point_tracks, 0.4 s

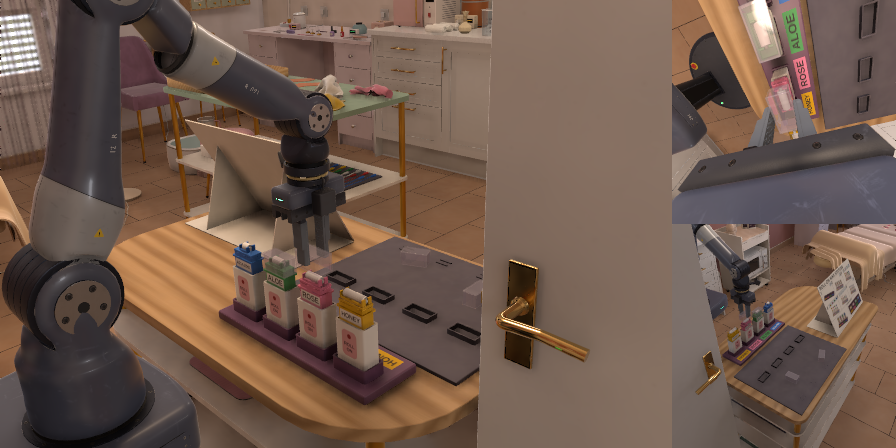R -36 46 1083, 5 92 38, 73 -29 62, 29. Base. Camera 647, -5 -92 -38
0: (306.9, 180.3, 1.038)
1: (300.3, 257.2, 1.068)
2: (323.6, 247.3, 1.098)
base: (0.000, 0.000, 0.000)

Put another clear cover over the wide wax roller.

0: (307.1, 183.1, 1.040)
1: (307.6, 256.8, 1.079)
2: (317.1, 252.7, 1.091)
